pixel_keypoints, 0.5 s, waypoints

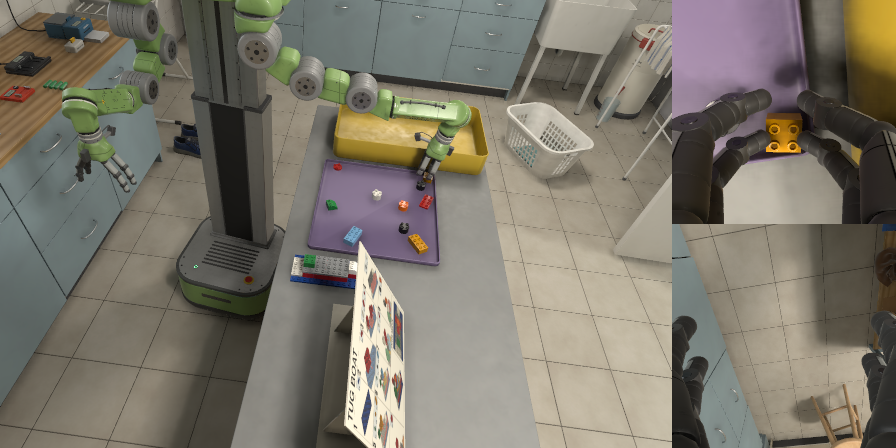R -682 -133 1364, -8 69 71, 97 23 -11, 126, tips 18 -74 147, 18 74 147, -18 74 147, -18 -74 147. L 315 -186 1626, -26 63 73, 29 -67 68, 18, tips 18 17 146, 18 -17 146, -18 -19 147, -18 19 147. Base. Camera 1044, 8 -70 -71

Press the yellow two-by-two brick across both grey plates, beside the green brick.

R260383500249424500294440500 L601382500588419496586423504t500493497i500511496m500512496r500487495 B500500500
